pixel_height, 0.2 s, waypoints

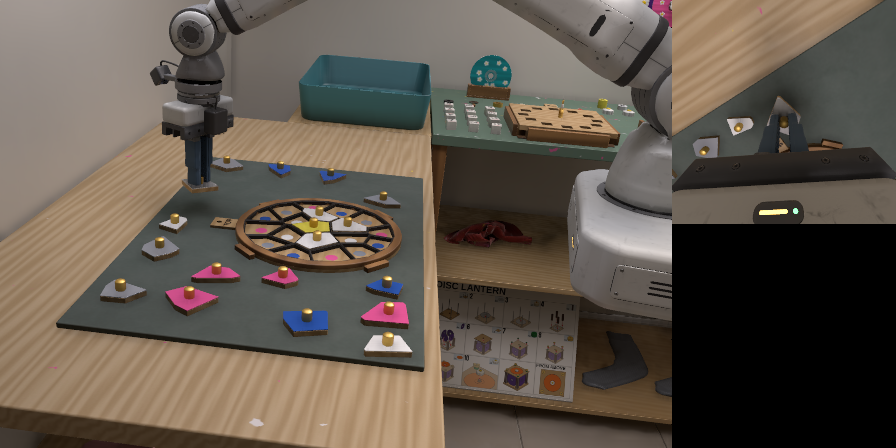R -191 381 1059, 0 100 0, 53 0 85, 11. Camera 447, 3 39 92, 100 -7 0

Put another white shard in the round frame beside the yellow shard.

R223175078500535500489
